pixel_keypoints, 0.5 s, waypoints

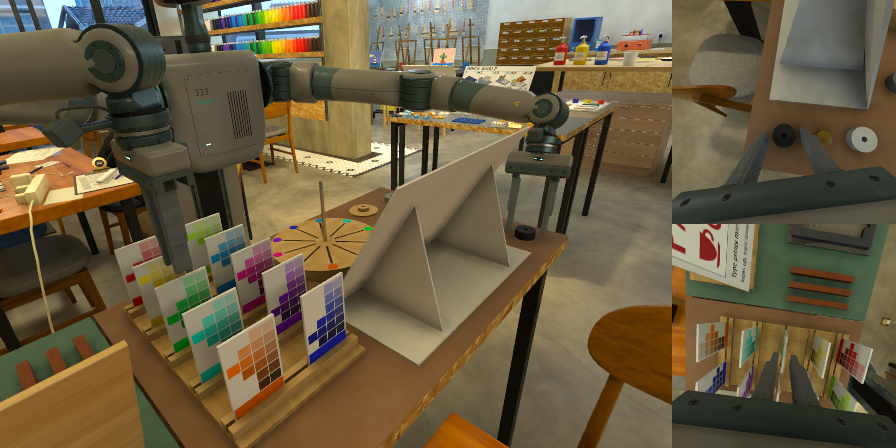R -224 49 542, 5 90 43, -71 -27 65, 21. L 436 6 881, -13 99 11, -86 -17 47, 59. Base. Camera 431, -6 -90 -43

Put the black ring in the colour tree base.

R320429500 L698425501682502486694504515 B500500500
